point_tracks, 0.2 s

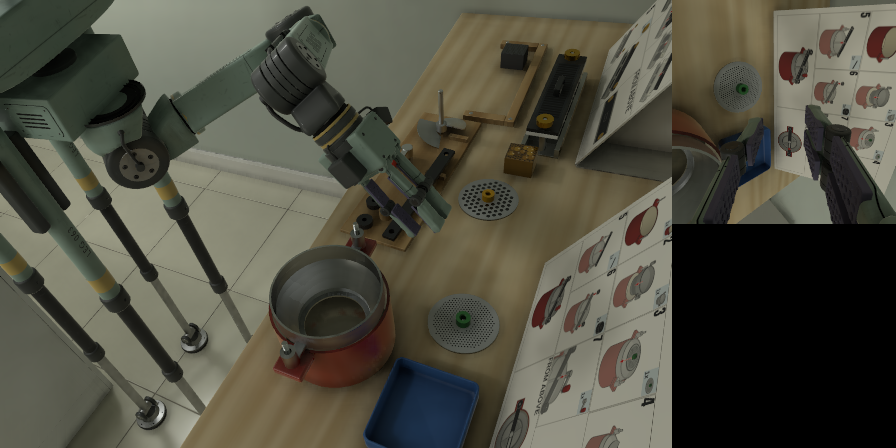R 111 -8 714, 69 69 23, 56 -30 -77, 40. Base. Camera 728, -16 -68 -71
0: (358.0, 150.5, 0.686)
1: (404.7, 223.3, 0.737)
2: (436.0, 209.3, 0.691)
base: (0.000, 0.000, 0.000)

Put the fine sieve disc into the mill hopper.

0: (366.3, 159.5, 0.685)
1: (408.6, 231.0, 0.743)
2: (441.6, 219.6, 0.698)
